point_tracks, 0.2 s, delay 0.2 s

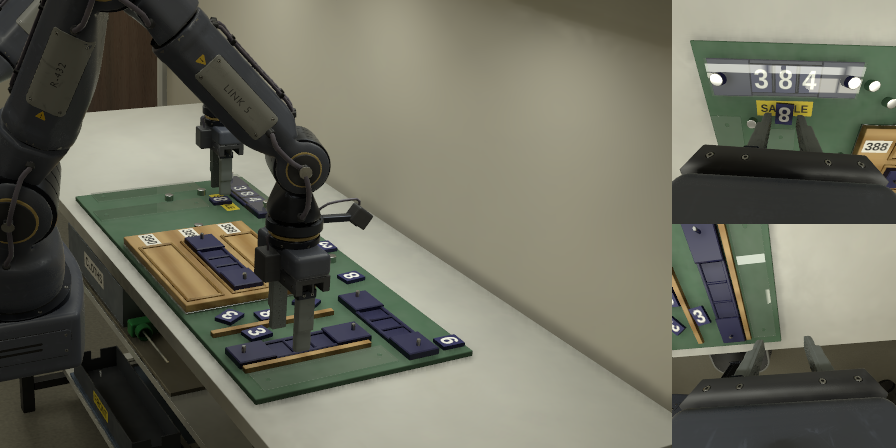R -58 132 1358, -6 93 36, 48 34 -81, 56. L -215 -74 2027, -5 93 36, 43 35 -83, 35. Base. Camera 726, 6 -93 -36
0: (292.6, 239.9, 1.315)
1: (275.2, 316.0, 1.389)
2: (302.3, 341.9, 1.327)
10: (220.6, 121.5, 1.983)
11: (224.7, 188.3, 2.004)
12: (214.7, 178.9, 2.050)
base: (0.000, 0.000, 0.000)

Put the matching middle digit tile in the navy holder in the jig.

0: (292.7, 239.8, 1.315)
1: (275.2, 315.9, 1.389)
2: (302.4, 341.8, 1.328)
10: (220.7, 132.0, 1.990)
11: (224.7, 198.5, 2.011)
12: (214.9, 188.8, 2.057)
